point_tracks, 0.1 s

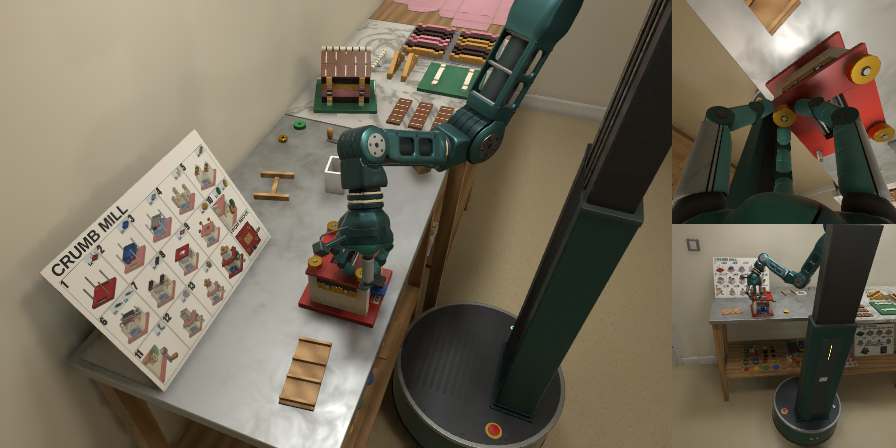R 49 91 928, 0 72 69, -9 -69 72, 31, tips 0 -24 153, 20 12 152, -21 12 153. Base. Camera 1700, 0 -72 -69
0: (364.4, 225.5, 0.845)
1: (363.5, 282.9, 0.910)
2: (359.9, 261.9, 0.946)
3: (0.000, -0.024, 0.153)
4: (0.020, 0.012, 0.152)
5: (-0.021, 0.012, 0.153)
base: (0.000, 0.000, 0.000)

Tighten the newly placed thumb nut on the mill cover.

0: (364.2, 225.5, 0.845)
1: (367.6, 280.0, 0.915)
2: (355.6, 264.7, 0.942)
3: (0.000, -0.019, 0.153)
4: (0.016, 0.010, 0.153)
5: (-0.016, 0.009, 0.153)
